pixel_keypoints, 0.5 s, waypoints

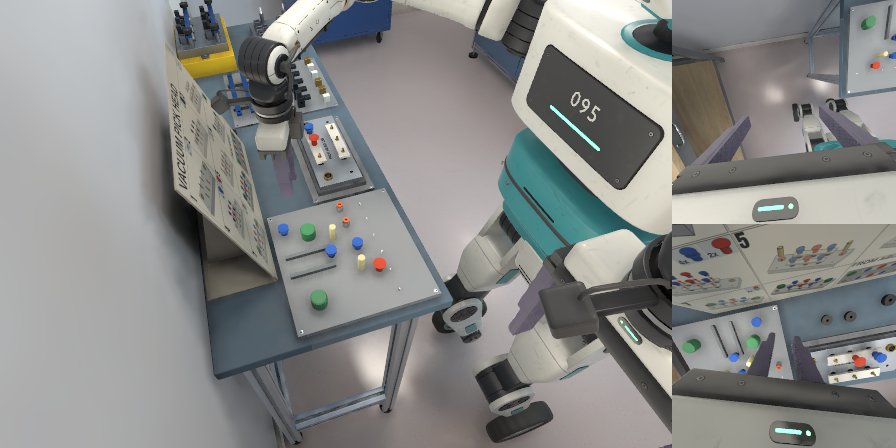R -95 -84 798, 5 62 78, 5 -79 62, 33. L 219 157 380, 4 62 78, -30 -74 60, 128. Base. Camera 653, -4 -62 -78

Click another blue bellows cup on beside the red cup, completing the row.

R432418473441500475444469477 L795669500681642500782865500 B499500500
